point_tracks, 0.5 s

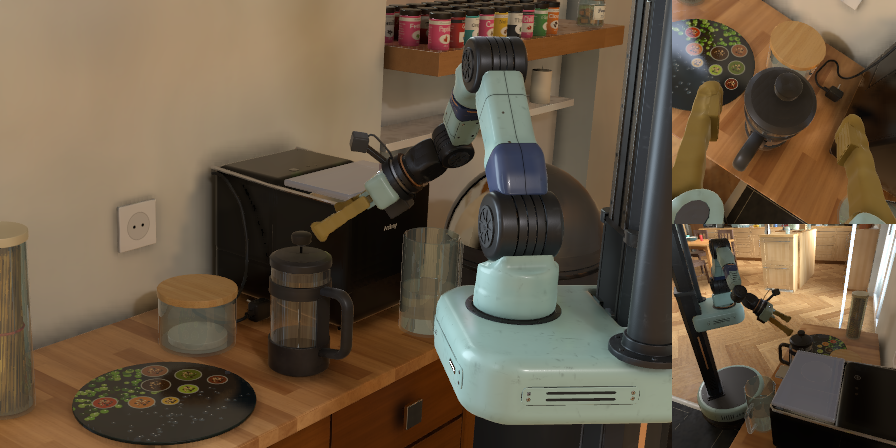R -4 -6 1651, -77 49 41, 31 -27 91, 100. Camera 1221, 3 -96 -29
0: (394.8, 179.5, 1.602)
1: (319.8, 229.8, 1.596)
2: (344.1, 208.5, 1.706)

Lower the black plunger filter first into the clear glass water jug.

0: (393.1, 184.0, 1.612)
1: (316.8, 231.2, 1.606)
2: (341.5, 210.4, 1.715)
